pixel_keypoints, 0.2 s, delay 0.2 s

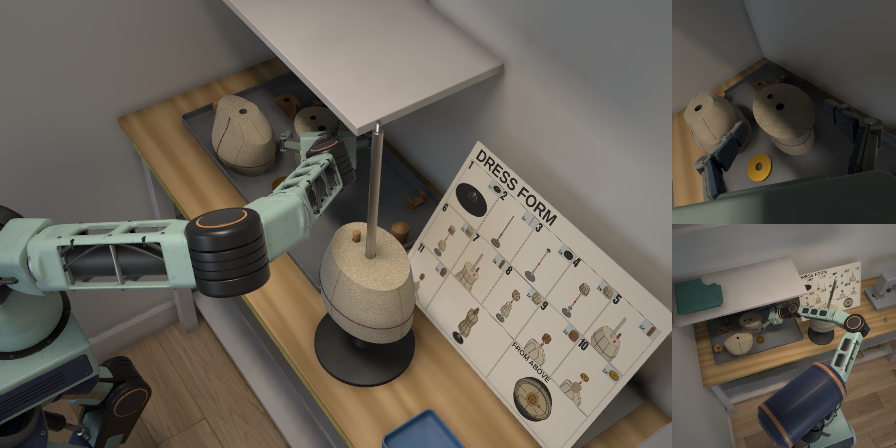R -21 -167 1558, -4 -27 96, 100 -3 4, 124. Base. Camera 1168, 1 -66 -75

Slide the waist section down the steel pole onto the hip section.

R494391535451387530523375537 B500500500
